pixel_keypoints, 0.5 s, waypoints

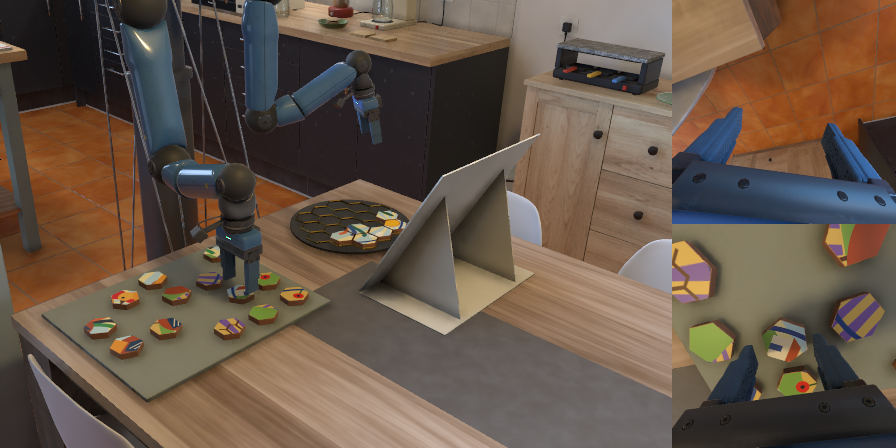R -202 118 1529, -2 90 44, -71 -32 63, 66. L 107 -274 2200, 19 86 48, -29 -42 86, 94. Base. Camera 1568, 3 -90 -43

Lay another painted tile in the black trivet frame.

R403519508417605507393582507 L527309500 B500500500
